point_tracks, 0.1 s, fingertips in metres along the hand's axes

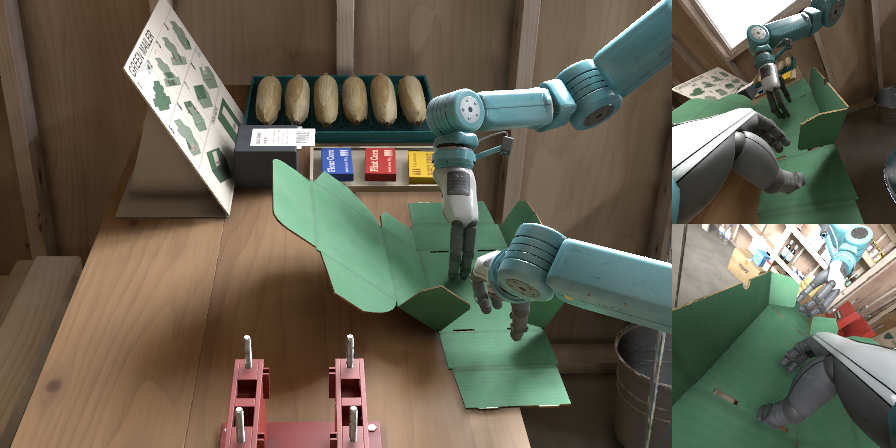R 189 53 1469, -1 88 47, -6 47 -88, 66, tips 17 5 124, 21 85 125, 4 86 125. L 223 123 1270, 15 74 65, 38 57 -73, 44, tips 15 -17 125, 21 -76 125, 4 -76 125. Base. Camera 772, 0 -88 -48
0: (464.1, 187.0, 1.412)
1: (456.7, 243.5, 1.507)
2: (459.6, 271.8, 1.432)
3 thumb: (0.017, 0.005, 0.124)
4 index: (0.021, 0.085, 0.125)
5 middle: (0.004, 0.086, 0.125)
10: (500.3, 249.9, 1.192)
11: (515.9, 331.3, 1.247)
12: (491.1, 300.4, 1.294)
13 thumb: (0.015, -0.017, 0.125)
14 index: (0.021, -0.076, 0.125)
15 middle: (0.004, -0.076, 0.125)
base: (0.000, 0.000, 0.000)

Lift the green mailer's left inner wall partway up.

0: (464.2, 195.1, 1.421)
1: (457.6, 250.7, 1.515)
2: (460.5, 278.8, 1.442)
3 thumb: (0.015, 0.008, 0.124)
4 index: (0.022, 0.085, 0.125)
5 middle: (0.004, 0.086, 0.126)
10: (527.4, 266.1, 1.164)
11: (528.9, 343.7, 1.232)
12: (505.1, 307.4, 1.273)
14 index: (0.021, -0.077, 0.125)
15 middle: (0.005, -0.076, 0.125)
